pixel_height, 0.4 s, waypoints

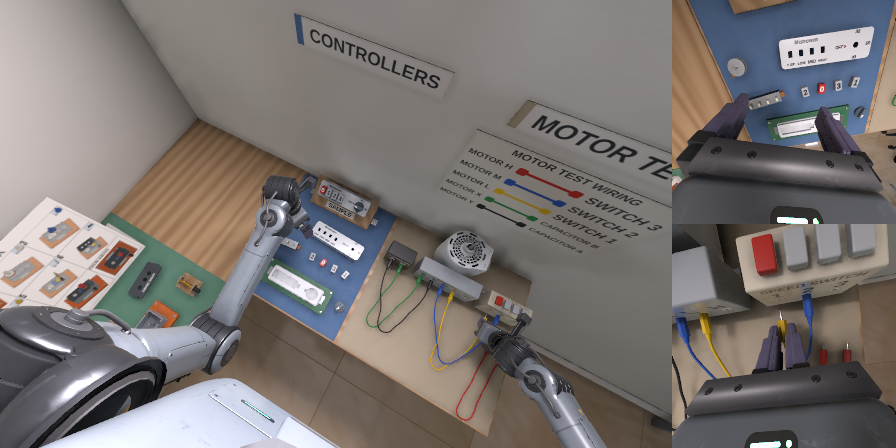R 468 898 6, 21 91 37, 88 0 -48, 11. L -117 779 304, 6 100 0, 64 -4 -77, 94. Base. Camera 959, 0 93 36, 100 0 0

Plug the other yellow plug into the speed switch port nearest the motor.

R483323053500500500489 L298222180 B500500500
